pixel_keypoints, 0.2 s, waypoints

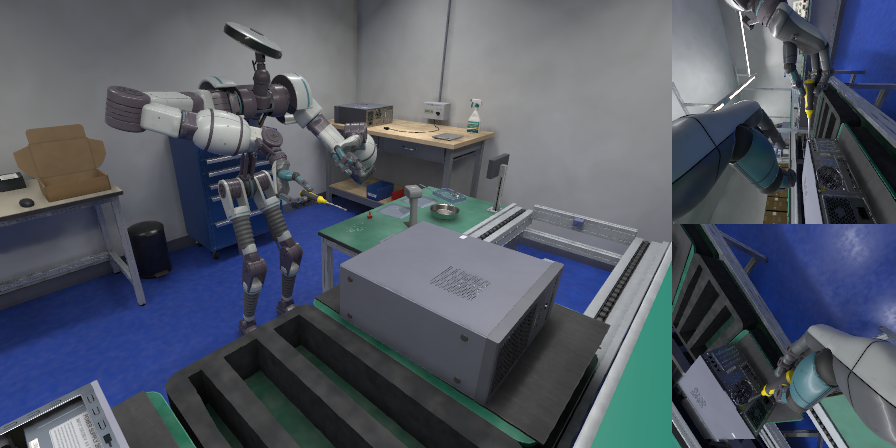R -99 -100 1245, 84 36 -42, -30 93 20, 14, tips 22 40 153, 34 73 154, 9 75 154. L 64 -177 1273, 39 76 -52, 76 5 65, 24, tips 21 -27 153, 22 -89 155, 9 -54 93. Base. Camera 1496, -1 -91 -41

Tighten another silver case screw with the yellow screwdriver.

R442437500471450501469458499t500519494i497488495m500492497 L504387500521423498514420503t500500500i500500500m500500500 B501475499
